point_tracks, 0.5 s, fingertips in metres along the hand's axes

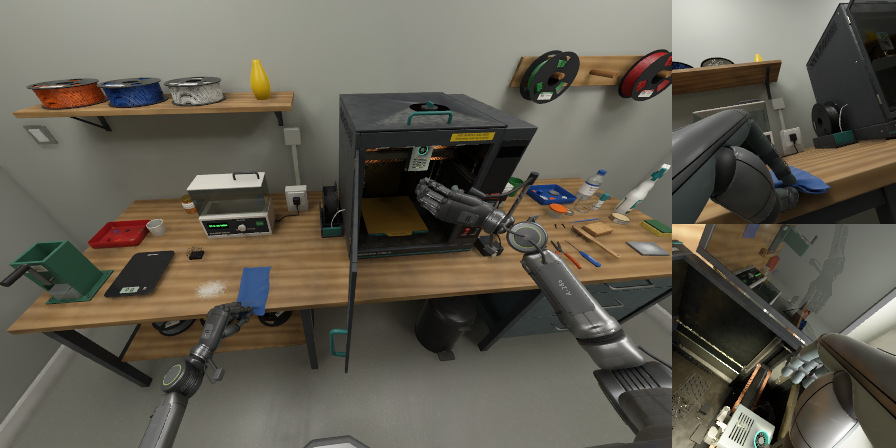R 307 -101 698, -10 -70 71, -99 7 -8, 93, tips 18 0 148, 25 111 149, 5 111 149, -14 111 145, -33 112 128. L -304 298 805, 47 -4 88, 7 100 1, 0, tips 16 -39 147, 21 -56 148, 8 -53 74, -12 -51 67, -26 -50 61. Camera 769, 0 -76 -65
0: (455.6, 216.7, 0.613)
1: (454.7, 188.6, 0.703)
2: (418.7, 190.8, 0.694)
3 thumb: (0.018, 0.000, 0.148)
4 index: (0.025, 0.111, 0.149)
5 middle: (0.005, 0.111, 0.149)
6 ring: (-0.014, 0.111, 0.145)
7 little: (-0.033, 0.112, 0.128)
10: (215.8, 323.3, 0.699)
11: (247.8, 311.5, 0.805)
12: (247.4, 305.8, 0.804)
13 thumb: (0.016, -0.039, 0.147)
14 index: (0.021, -0.056, 0.148)
15 middle: (0.008, -0.053, 0.074)
16 ring: (-0.012, -0.051, 0.067)
17 little: (-0.026, -0.050, 0.061)

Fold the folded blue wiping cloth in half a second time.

0: (455.7, 216.8, 0.613)
1: (454.8, 188.6, 0.702)
2: (418.8, 190.8, 0.694)
6 ring: (-0.014, 0.112, 0.145)
7 little: (-0.032, 0.112, 0.128)
10: (215.4, 310.4, 0.704)
11: (247.3, 308.5, 0.804)
12: (247.3, 302.4, 0.809)
13 thumb: (0.019, -0.048, 0.145)
14 index: (0.022, -0.049, 0.145)
15 middle: (0.008, -0.053, 0.075)
